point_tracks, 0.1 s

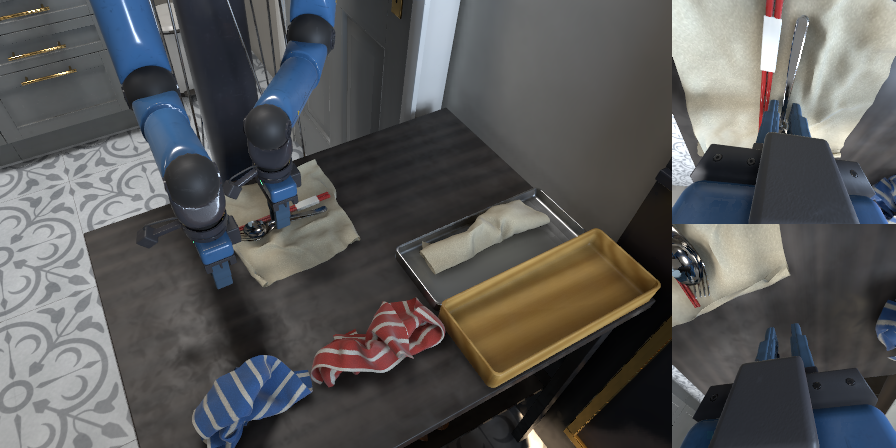R -198 85 885, 0 65 76, 46 67 -58, 21. L -111 -13 1021, 1 65 76, 46 67 -59, 17. Base. Camera 790, -1 -65 -76
0: (205.8, 227.6, 0.794)
1: (215.5, 264.3, 0.897)
2: (223.4, 281.6, 0.874)
10: (272.9, 171.9, 0.930)
11: (282.7, 222.5, 1.010)
12: (275.3, 210.1, 1.031)
base: (0.000, 0.000, 0.000)

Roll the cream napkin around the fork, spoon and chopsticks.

0: (206.0, 227.5, 0.795)
1: (215.6, 264.2, 0.897)
2: (223.4, 281.4, 0.874)
10: (273.7, 167.6, 0.923)
11: (283.4, 218.7, 1.003)
12: (275.9, 206.2, 1.025)
